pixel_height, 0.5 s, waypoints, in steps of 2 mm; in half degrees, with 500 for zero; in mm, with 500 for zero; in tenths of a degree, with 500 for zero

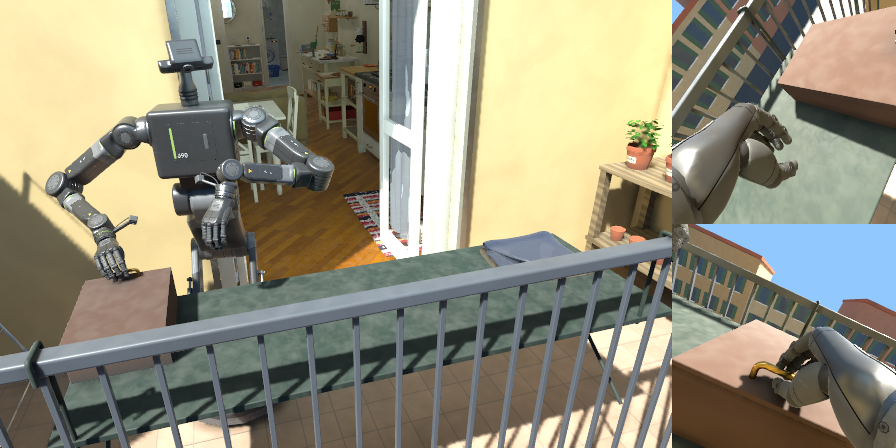R -690 736 1281, 44 79 -43, 23 -56 -80, 5, tips 15 37 123, 21 60 125, 5 54 124, -13 57 122, -29 59 110. L -393 646 1294, 0 100 0, 32 0 95, 21, tips 15 -29 124, 21 -65 125, 4 -64 125, -12 -65 122, -27 -67 109. Base. Camera 1623, -2 42 91, 100 4 0

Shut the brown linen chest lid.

R124273444500500500526t499483501i500507500m499512501r500510500l501509499 L216242489500500500501t500500500i500499500m500500500r500500500l500500500 B500500500
